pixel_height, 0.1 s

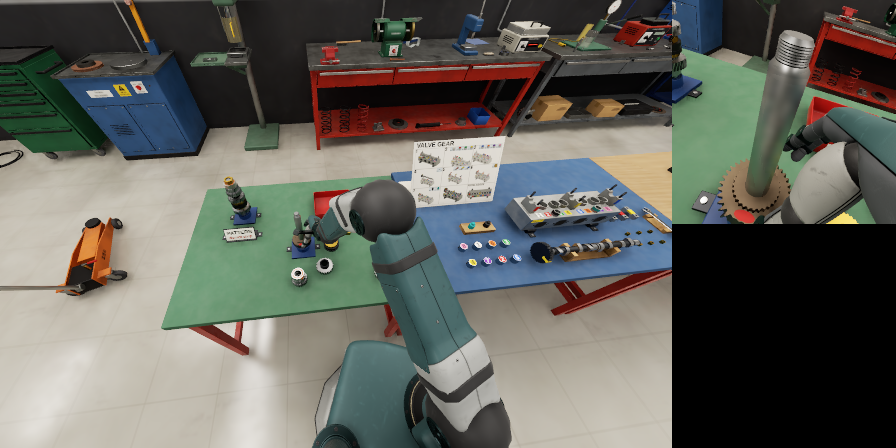R -121 740 527, -44 90 1, 4 1 100, 85, tips 15 -2 125, 21 99 126, 4 97 125. Base. Camera 841, 0 79 62, 100 0 0

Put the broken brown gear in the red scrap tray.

R302236081501498500499t500500499i500500499m500498500 B500500500
